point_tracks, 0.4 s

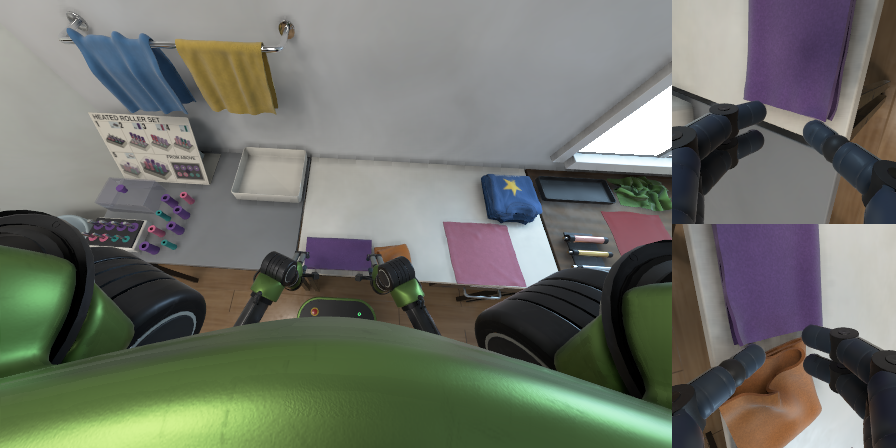R 130 152 827, -12 -21 97, 3 -98 -21, 26, tips 0 -22 145, 12 21 147, -12 21 146. L -118 143 832, 16 -20 97, -4 98 21, 26, tips 0 22 145, 12 -21 147, -12 -21 147. Base. Head 3 66. Camera 1701, 0 -41 -91
0: (380.6, 278.9, 0.711)
1: (369.9, 269.9, 0.832)
2: (370.8, 258.2, 0.822)
3: (0.000, -0.022, 0.145)
4: (0.012, 0.021, 0.147)
5: (-0.012, 0.021, 0.146)
10: (291.9, 275.1, 0.716)
11: (303.2, 267.2, 0.837)
12: (303.3, 255.4, 0.827)
13: (0.000, 0.022, 0.145)
14: (0.012, -0.021, 0.147)
15: (-0.012, -0.021, 0.147)
base: (0.000, 0.000, 0.000)
head: (0.049, 1.151)

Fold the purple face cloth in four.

0: (379.7, 278.2, 0.710)
1: (369.3, 270.9, 0.832)
2: (370.5, 256.4, 0.821)
3: (0.000, -0.030, 0.145)
4: (0.012, 0.029, 0.147)
5: (-0.012, 0.030, 0.146)
10: (291.6, 274.5, 0.716)
11: (302.9, 266.8, 0.836)
12: (303.0, 255.2, 0.827)
13: (0.000, 0.023, 0.146)
15: (-0.012, -0.022, 0.147)
